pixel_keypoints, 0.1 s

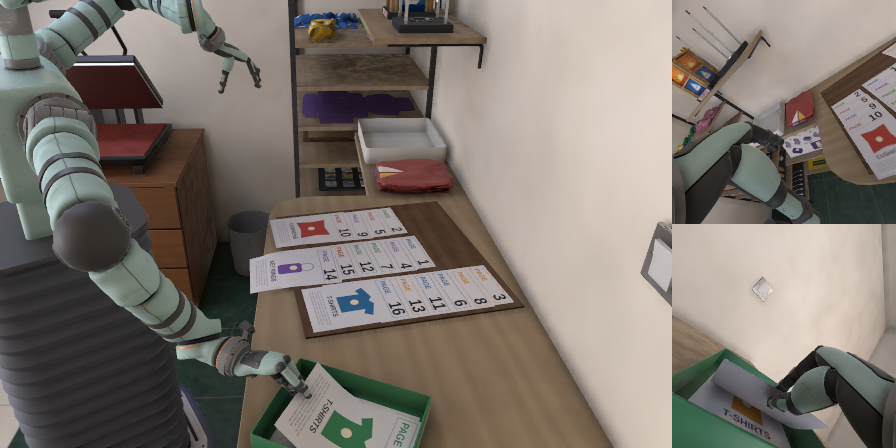R -52 275 859, 68 72 14, 56 -39 -73, 0, tips 12 31 106, 14 43 105, 5 37 58. L -241 -345 1333, 0 87 49, -84 27 -47, 81, tips 13 10 103, 18 -89 104, 3 -90 105. Base. Camera 722, 0 -87 -49

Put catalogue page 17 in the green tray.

R410669501456748505466744496t500488499i499517501m500500504 L399220500 B500500500
